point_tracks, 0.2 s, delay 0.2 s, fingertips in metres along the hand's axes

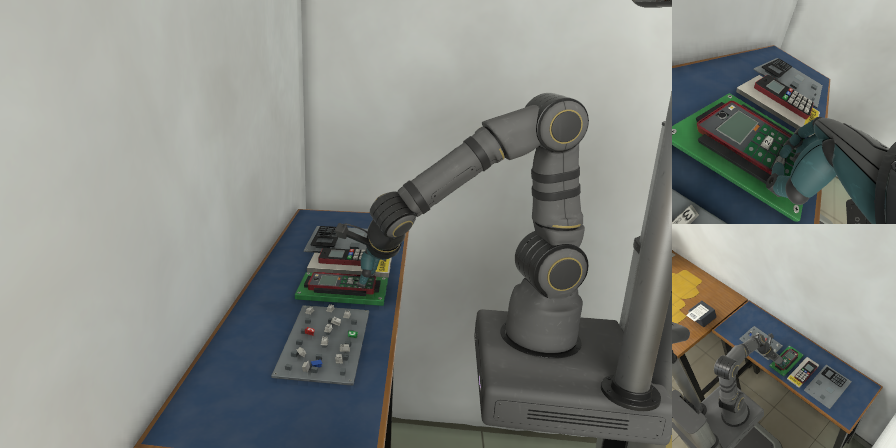R 52 123 1150, -30 90 30, 21 -25 95, 4, tips 15 26 91, 16 48 92, 5 36 58. Base. Camera 538, 0 -94 -35
0: (380.3, 230.3, 1.113)
1: (359.8, 286.1, 1.139)
2: (361.8, 282.0, 1.161)
3 thumb: (0.015, 0.026, 0.091)
4 index: (0.016, 0.048, 0.092)
5 middle: (0.005, 0.036, 0.058)
base: (0.000, 0.000, 0.000)

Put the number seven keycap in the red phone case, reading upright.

0: (380.1, 230.4, 1.114)
1: (359.6, 286.2, 1.139)
2: (361.6, 282.1, 1.162)
3 thumb: (0.015, 0.025, 0.091)
4 index: (0.016, 0.049, 0.092)
